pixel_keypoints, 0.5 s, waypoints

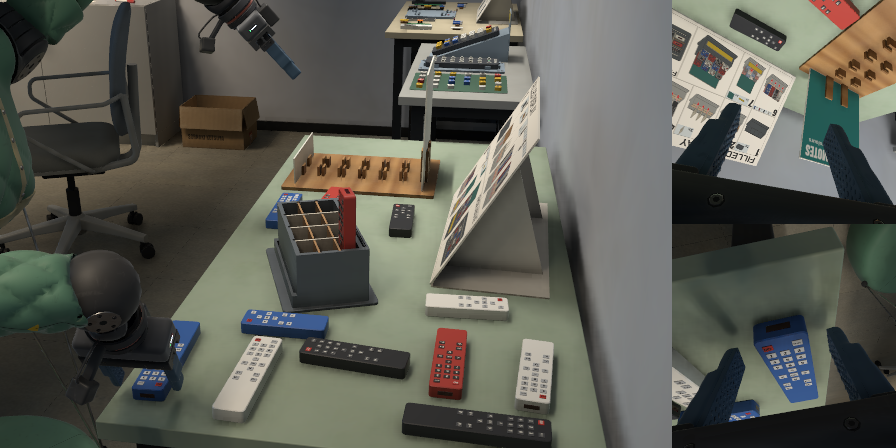R -242 197 1029, 6 60 80, -99 -5 11, 68. L -85 -288 1469, 64 65 42, -20 -39 90, 68. Base. Camera 617, 0 -92 -39

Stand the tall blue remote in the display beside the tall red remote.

R290669516334738516297734512 L408191499449257499457272499 B500499500
